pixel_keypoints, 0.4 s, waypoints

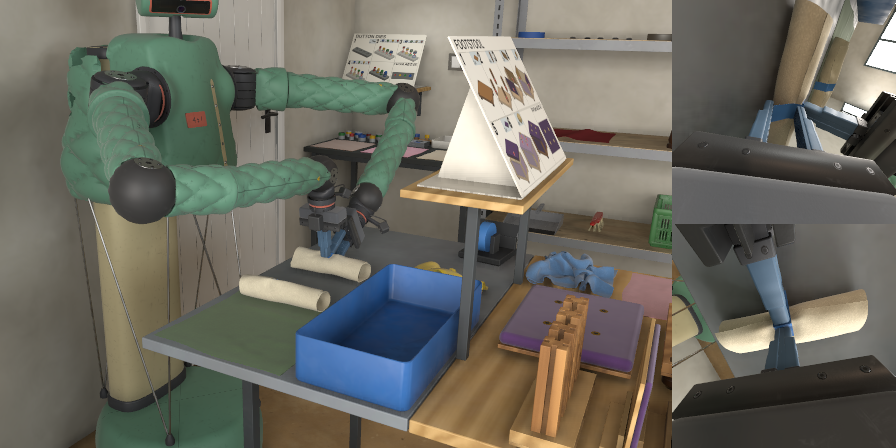R -26 70 1630, 6 92 40, 87 15 -47, 0. L -5 79 1670, -43 72 -55, -25 -68 -69, 30. Base. Camera 1385, 2 -96 -28

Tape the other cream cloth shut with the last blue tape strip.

R485476501485541501492543501 L518486506497525505502546508 B500500500
